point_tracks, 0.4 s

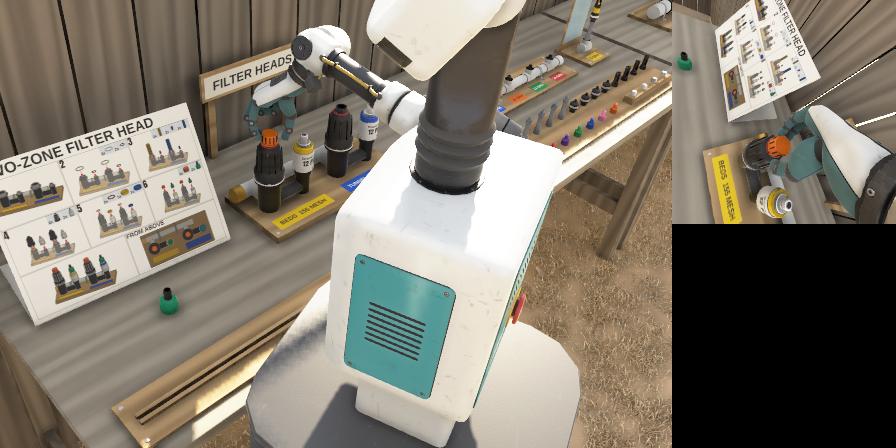R -133 -188 1403, -6 75 65, -100 -7 -1, 39, tips 15 20 124, 23 74 125, 6 74 126, -10 40 66, -22 39 59. Base. Camera 987, 6 -76 -65
0: (270.8, 80.6, 1.324)
1: (285.1, 133.3, 1.403)
2: (256.7, 131.2, 1.403)
3: (0.015, 0.020, 0.124)
4: (0.023, 0.074, 0.125)
5: (0.006, 0.074, 0.126)
6: (-0.010, 0.040, 0.066)
7: (-0.022, 0.039, 0.059)
base: (0.000, 0.000, 0.000)

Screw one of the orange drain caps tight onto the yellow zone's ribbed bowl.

0: (270.5, 80.5, 1.325)
1: (283.3, 129.7, 1.414)
2: (257.1, 134.9, 1.393)
4: (0.023, 0.073, 0.125)
5: (0.007, 0.073, 0.126)
7: (-0.021, 0.039, 0.059)
